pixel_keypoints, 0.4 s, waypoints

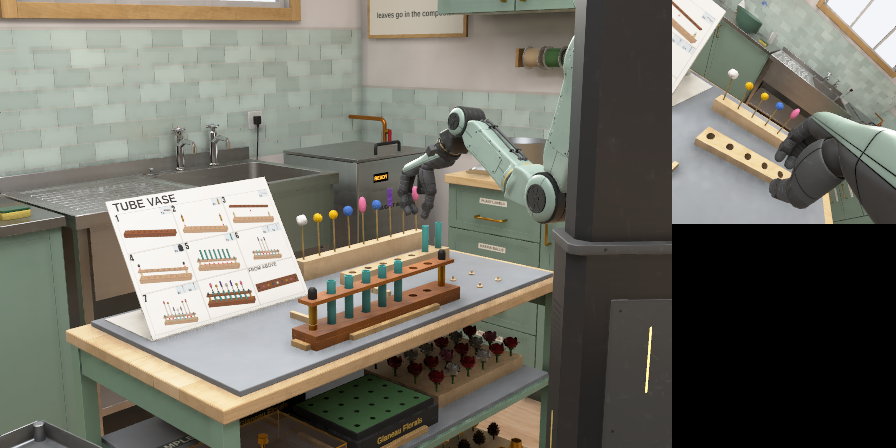R 201 -35 2007, -3 96 27, -62 -23 75, 26, tips 19 33 149, 31 79 150, 8 79 150, -13 49 80. Base. Camera 592, -1 -98 -22

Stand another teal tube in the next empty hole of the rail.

R589402557593473555580466558t500500500i500500500m500500500r500500500 B500500500
